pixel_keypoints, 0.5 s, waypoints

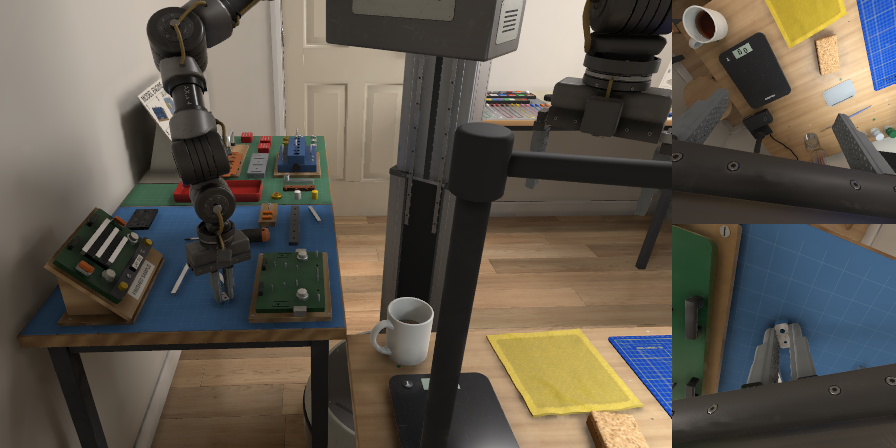R -224 138 961, -1 88 47, -83 25 -50, 12. L 295 -41 572, -2 88 47, 81 29 -51, 110. Camera 590, 2 -88 -47

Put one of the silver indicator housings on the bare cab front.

R382505480393584477383588485 L775294501
